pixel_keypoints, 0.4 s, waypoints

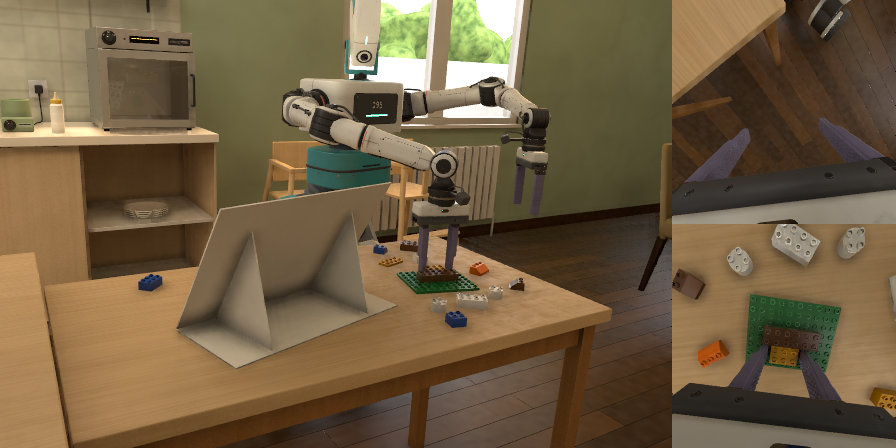R 245 110 1416, -4 97 25, -97 3 -25, 59. L 575 -58 1742, -4 97 25, -5 -26 97, 128. Base. Camera 482, 4 -97 -26

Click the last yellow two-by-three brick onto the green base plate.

R602485499613555500581557499 L689413500676465489692478512 B500500500
